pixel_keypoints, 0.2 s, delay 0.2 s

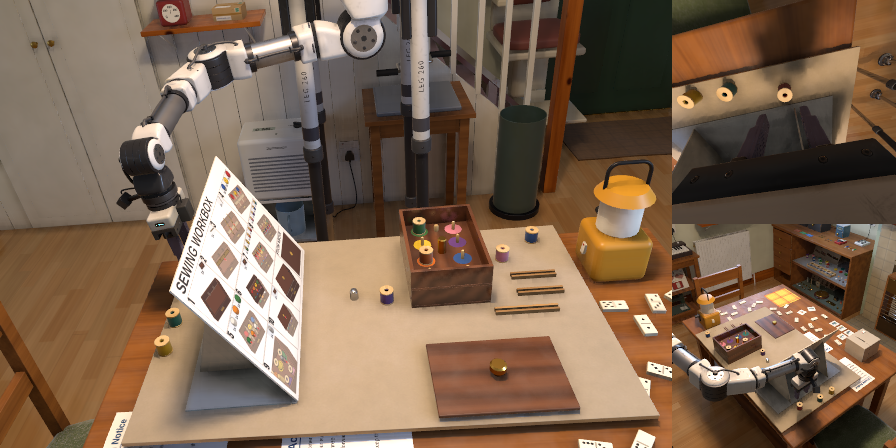R -309 56 1155, 21 81 55, -2 -56 83, 44. Base. Camera 789, -9 -82 -56

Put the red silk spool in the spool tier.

R334493521352576520358548519
